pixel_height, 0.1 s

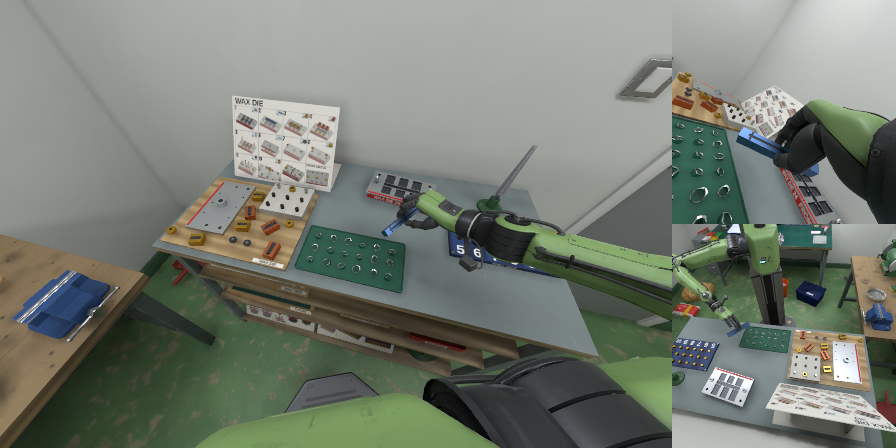R 180 433 383, -36 82 44, -54 -57 62, 11, tips 16 33 124, 25 59 126, 6 60 125, -10 43 56. Base. Camera 604, 0 77 64, 100 0 0

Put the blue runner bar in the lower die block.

R408213168506517507489t502519493i498490496m500491496r500500500 B500500500
